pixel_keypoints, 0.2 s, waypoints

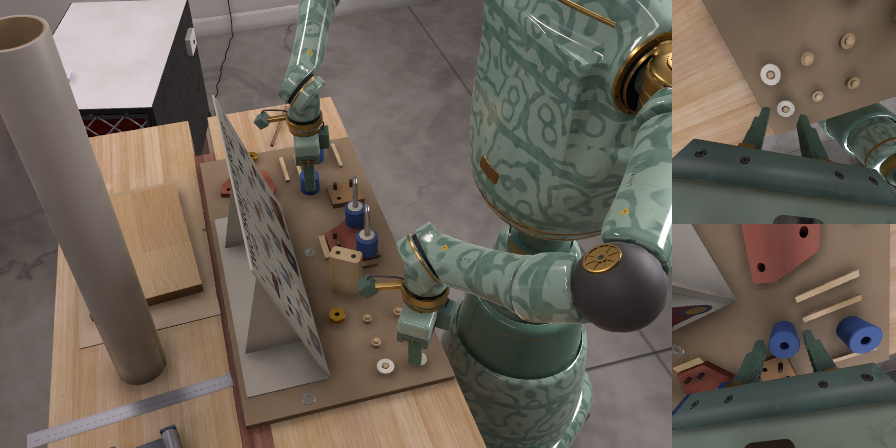R -55 -99 1408, 4 71 70, -8 -70 71, 52. L 132 193 1084, 3 72 69, 36 -65 67, 39. Base. Camera 959, -3 -72 -70

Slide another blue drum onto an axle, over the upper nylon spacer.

R468360503474448503472413503 L586607500587659500578702500 B500500500
